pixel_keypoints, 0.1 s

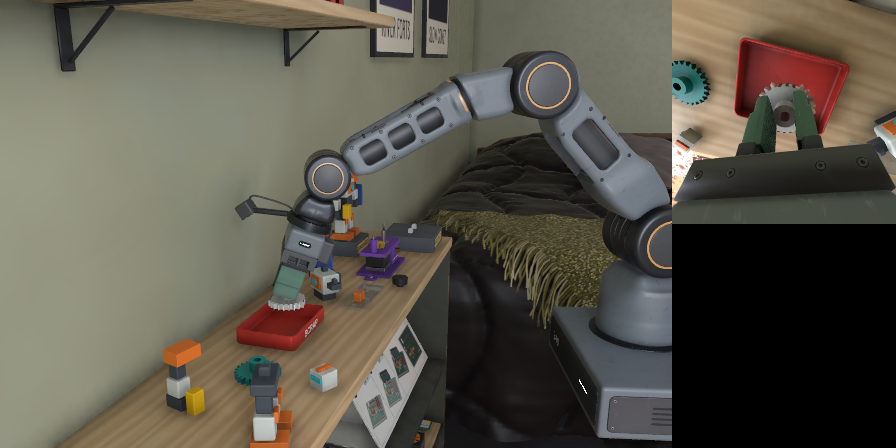R -78 98 971, -34 92 21, -6 -25 97, 22. Camera 414, -2 -97 -25

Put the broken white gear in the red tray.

R467503504441610515442603493
